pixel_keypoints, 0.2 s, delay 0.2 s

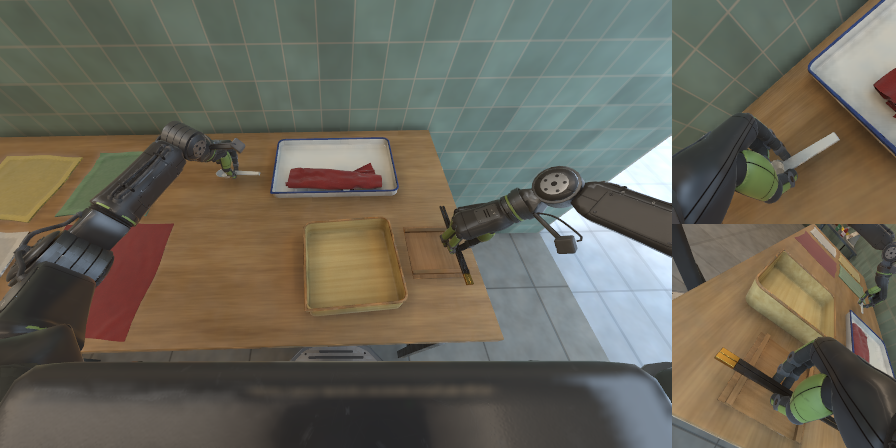R 294 55 594, 0 53 85, -100 3 -1, 10, tips 15 34 124, 23 59 125, 6 60 125, -10 43 56, -22 41 51. L -305 -157 738, -1 54 84, -1 84 -54, 3, tips 15 -34 123, 16 -60 124, 7 -45 63, -10 -43 56, -22 -42 51. Base. Head 0 57. Camera 586, 0 -54 -84

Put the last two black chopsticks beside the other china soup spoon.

R645478477624522479615521481t502514496i500492497m500493497r500500500l501499500 L384368467399422476400416469t501489497i501510497m500501501r500501500l500500500 B500500500
